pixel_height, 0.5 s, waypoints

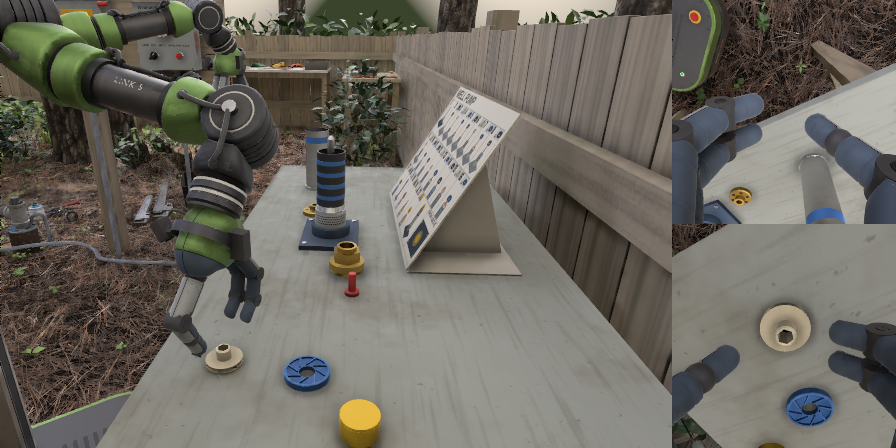R -133 318 460, 0 100 0, 39 0 92, 59, tips 0 -39 137, 12 37 138, -12 37 138. L -264 173 1226, 0 100 0, 57 0 82, 29, tips 0 24 145, 12 -23 147, -12 -23 146. Base. Camera 365, 0 37 93, 100 -1 0

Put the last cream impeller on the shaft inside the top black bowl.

R221342029500500500488t500507493i500493493m500493493 L232109192500500500501t500501500i500499500m500499500 B500500500
